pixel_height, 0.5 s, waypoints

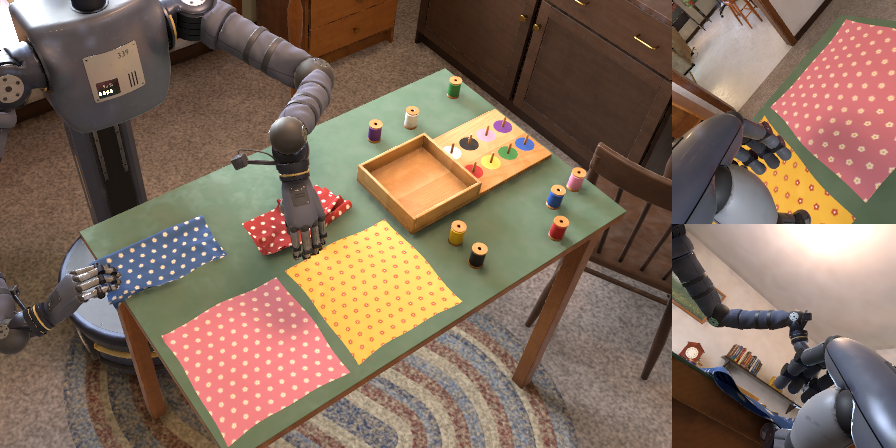R -422 1301 956, 81 34 47, 30 -94 17, 37, tips 15 23 124, 21 73 125, 4 77 125, -13 73 122, -28 76 109. L -32 1178 978, 0 100 0, -31 -1 95, 50, tips 15 -14 124, 21 -79 126, 4 -79 126, -13 -80 121, -27 -81 110. Base. Camera 1310, 3 75 66, 100 -4 0

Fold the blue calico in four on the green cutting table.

R107279019500500500490t499503501i500494500m500492500r500494500l500493500 L294241132500500500499t500499500i500501500m500500500r500500500l500500500 B500500500
